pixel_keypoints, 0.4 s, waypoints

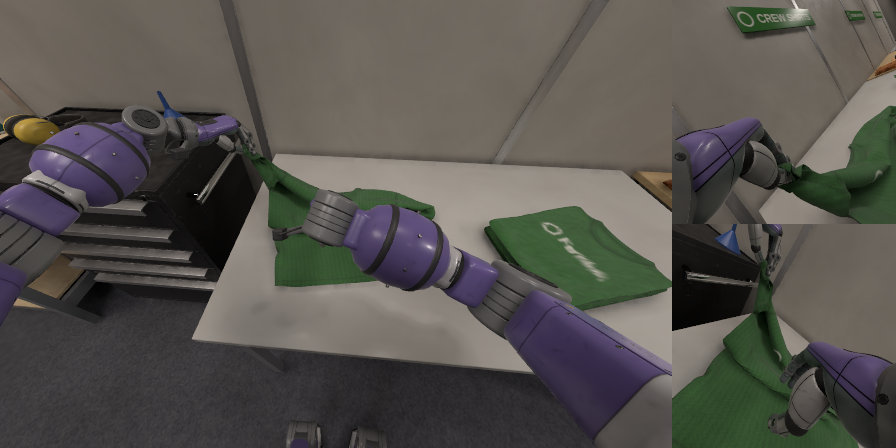R -34 19 550, -1 57 82, -9 -82 57, 46, tips 15 16 124, 21 77 125, 4 77 125, -12 78 121. L -236 -197 612, 37 33 87, -56 82 -8, 0, tips 13 -43 124, 23 -50 126, 8 -53 127, -13 -47 121. Base. Head 5 50. Camera 1364, 0 -64 -77

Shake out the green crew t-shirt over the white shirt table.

R448492538455556518456519530t500500500i500500500m500499500 L377343500411395500416387500t506466481i495521489m497513492 B500500500
